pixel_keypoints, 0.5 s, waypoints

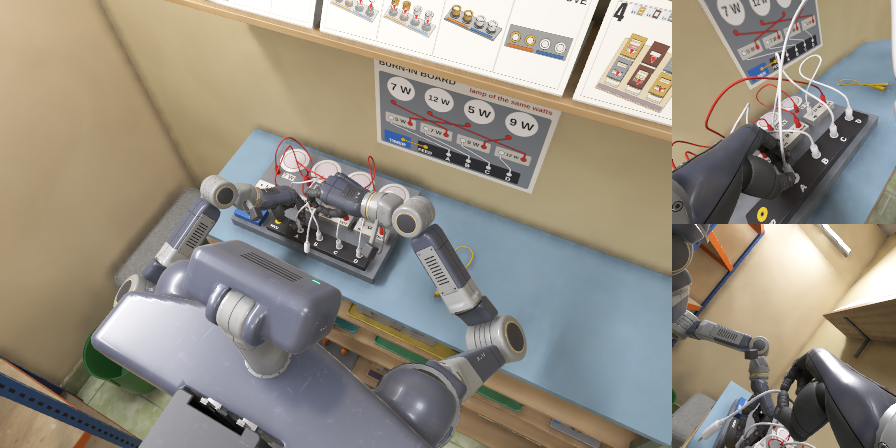R -45 -39 1136, -51 17 84, -71 -63 -31, 0, tips 18 39 107, 19 51 108, 7 45 63, -10 43 56, -22 41 51. L -100 -6 1344, 36 64 68, -76 63 -19, 4, tips 15 -36 125, 24 -56 126, 6 -55 126, -10 -43 56, -22 -42 51. Base. Camera 1202, -9 -54 -83

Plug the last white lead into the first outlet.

R508454500t501509495i502492495m500500500r500500500l500500500 L440454504459502506464496505t503487496i498508497m500507496r500500500l501500500 B500500500
